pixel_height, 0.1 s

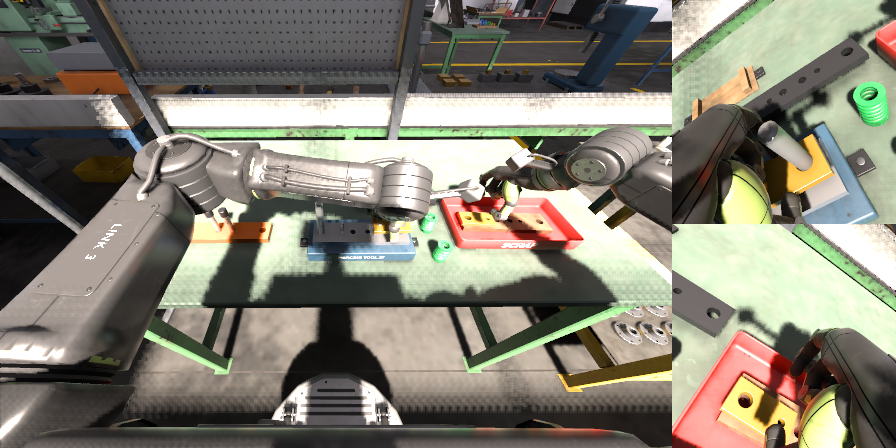R 356 371 391, -10 100 -1, 2 1 100, 31, tips 16 15 107, 16 79 108, 6 44 74, -10 40 66, -22 39 59. L 120 379 331, 11 99 1, 2 1 -100, 22, tips 17 -21 107, 17 -71 108, 6 -45 63, -10 -43 56, -22 -42 51. Base. Head 0 48. Camera 436, 0 74 67, 100 0 0

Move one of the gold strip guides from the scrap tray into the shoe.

R484205066500500500501t500500500i500500500m500500500r500500500l500500500 L389228052500500500485t500491497i501509496m500500500r500500500l501500500 B500500500 E500499
